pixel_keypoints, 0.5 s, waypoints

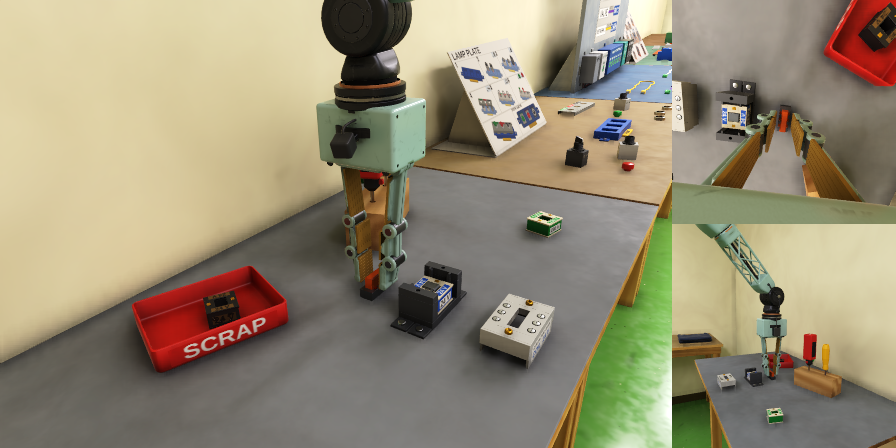R 58 63 710, 6 91 41, -78 -21 59, 30. Base. Camera 393, -6 -91 -41

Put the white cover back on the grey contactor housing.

R536448501545565513532560488 B500500500
